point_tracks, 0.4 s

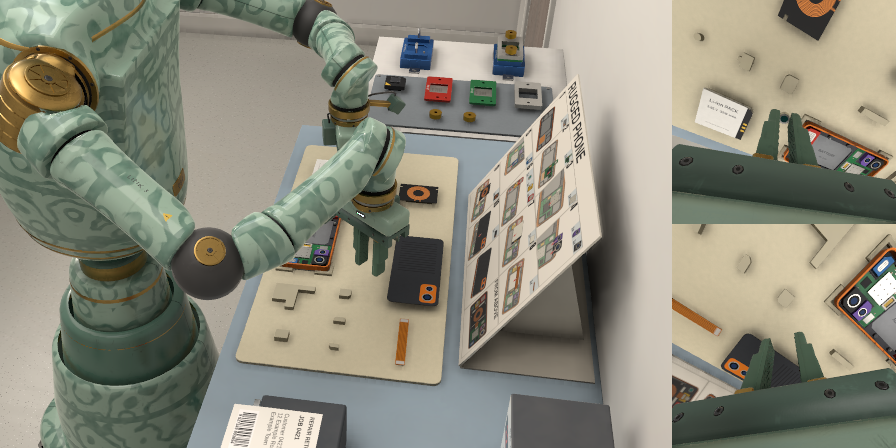R 53 59 1321, -1 78 62, -70 -45 56, 26. L 23 -84 1505, 1 78 62, 9 62 -78, 12. Base. Camera 924, 0 -78 -62
0: (371.6, 199.2, 1.246)
1: (379.7, 267.8, 1.308)
2: (358.5, 253.7, 1.334)
10: (348.1, 117.4, 1.430)
11: (348.8, 180.8, 1.493)
12: (347.0, 170.5, 1.517)
base: (0.000, 0.000, 0.000)

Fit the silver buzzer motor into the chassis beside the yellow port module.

0: (397.7, 244.9, 1.177)
1: (409.1, 310.5, 1.246)
2: (379.0, 303.7, 1.257)
10: (304.9, 137.4, 1.406)
11: (305.0, 200.4, 1.470)
12: (307.7, 190.6, 1.492)
